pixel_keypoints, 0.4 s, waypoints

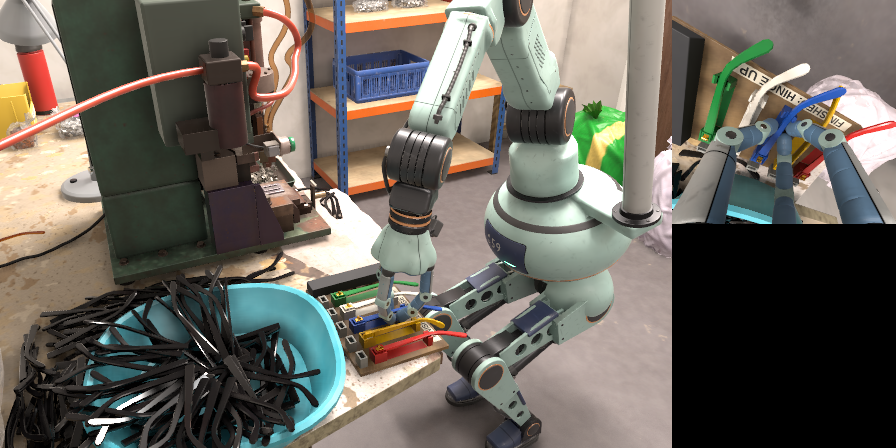R 90 135 907, -9 89 45, 39 45 -81, 9, tips 0 -16 148, 10 6 147, -8 5 147. Base. Camera 593, -3 -87 -49

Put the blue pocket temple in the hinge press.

R569523497553618495561632499t500503499i499499499m500497499 B500500500
